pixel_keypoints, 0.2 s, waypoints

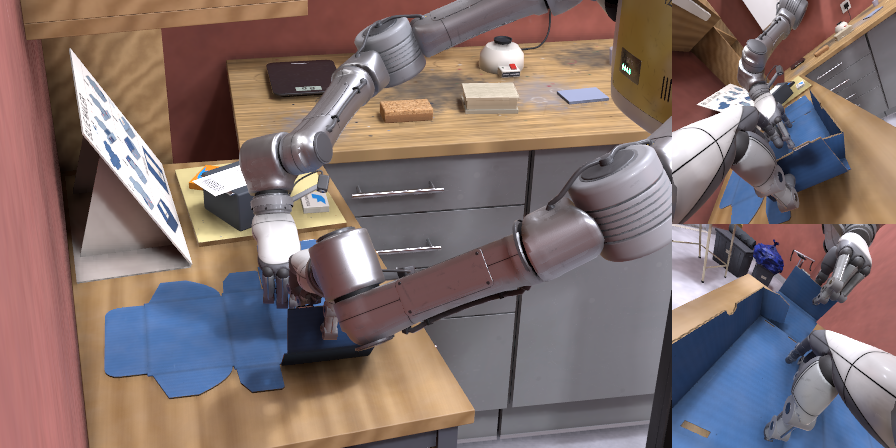R -74 130 1651, 0 88 47, 14 46 -88, 66, tips 10 -5 133, 16 106 136, 7 47 80, -11 44 71. L -22 127 1485, -8 75 66, 31 64 -70, 27, tips 15 -20 123, 17 -79 123, 7 -47 80, -11 -43 71. Base. Camera 911, -1 -88 -47

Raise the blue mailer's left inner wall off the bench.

R452541506451621503457657512t502512502i502495501m500500500r500499500 L485519514483623517477600510t501494499i500500500m500500500r500500499 B500501500
